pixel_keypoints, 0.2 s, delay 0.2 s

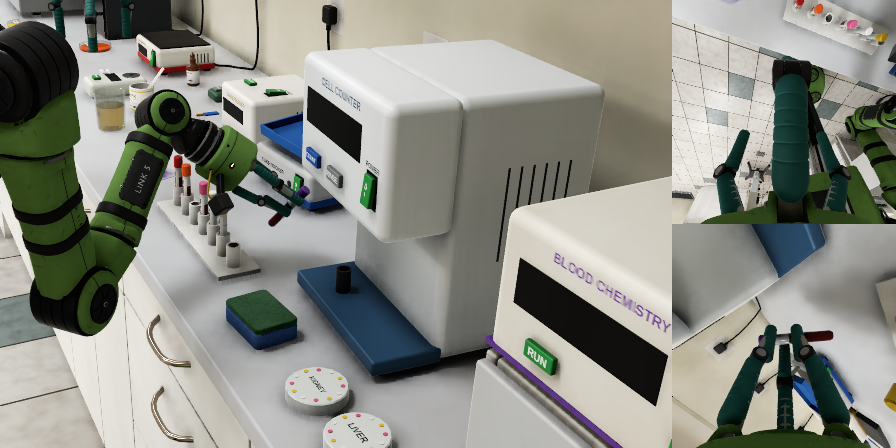R -70 -35 1310, 75 51 43, -59 80 9, 20. L -376 -282 1354, -4 90 43, 96 16 -25, 102. Camera 644, 4 -90 -43

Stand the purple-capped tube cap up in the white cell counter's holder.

R378451471462474438458494434 L253125500294235500225223500
